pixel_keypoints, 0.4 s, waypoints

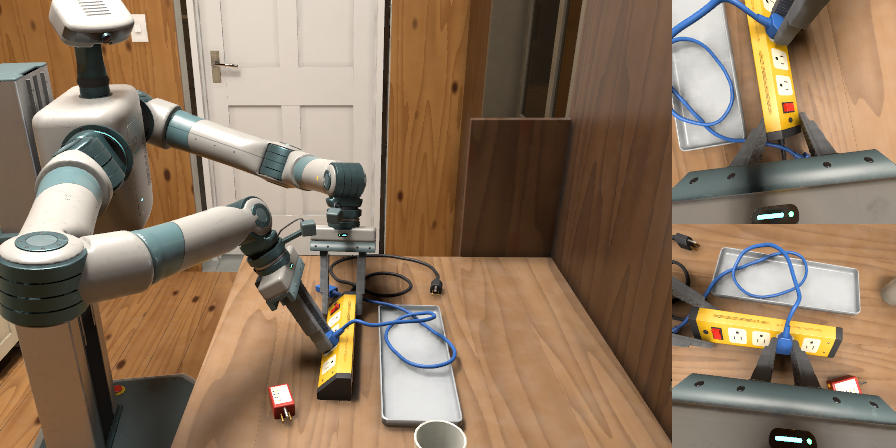R -21 205 1074, 50 81 30, -7 39 -92, 26. L 12 170 1221, -2 100 10, -100 -3 8, 56. Camera 666, -1 -92 -40

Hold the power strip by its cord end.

R459603504495675493493685515 L505537499488622500519626497
